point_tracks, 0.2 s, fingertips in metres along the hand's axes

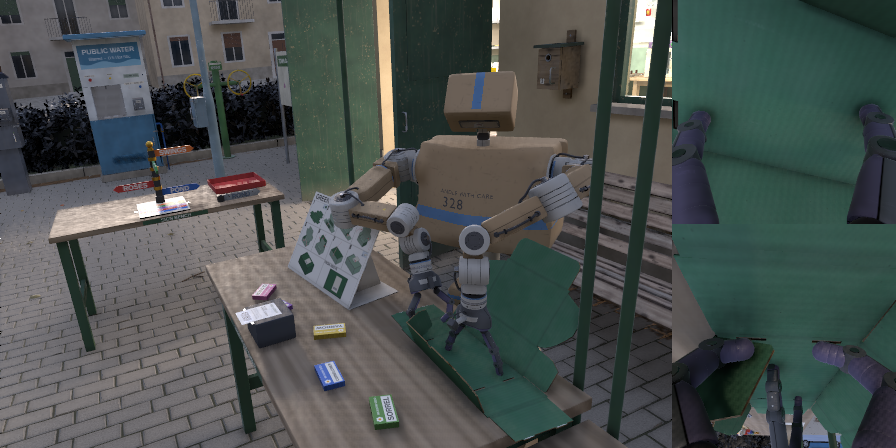R 269 276 1385, 21 97 -8, 94 -18 30, 46, tips 0 -32 130, 0 30 131. L 338 329 1250, 8 94 33, -64 -20 74, 126, tips 0 75 146, 0 -74 147. Base. Camera 800, -8 -94 -33
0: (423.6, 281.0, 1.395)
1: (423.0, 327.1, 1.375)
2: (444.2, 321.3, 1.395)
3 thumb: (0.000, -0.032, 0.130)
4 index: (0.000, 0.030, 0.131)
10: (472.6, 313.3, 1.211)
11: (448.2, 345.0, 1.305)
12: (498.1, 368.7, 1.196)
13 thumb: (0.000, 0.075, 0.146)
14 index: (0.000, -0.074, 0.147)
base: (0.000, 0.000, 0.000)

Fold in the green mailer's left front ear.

0: (433.8, 284.1, 1.366)
1: (433.6, 331.2, 1.347)
2: (454.6, 325.3, 1.366)
3 thumb: (0.000, -0.030, 0.130)
10: (472.7, 317.5, 1.215)
11: (449.6, 349.4, 1.305)
12: (496.6, 371.9, 1.203)
13 thumb: (0.000, 0.062, 0.151)
14 index: (0.000, -0.052, 0.153)
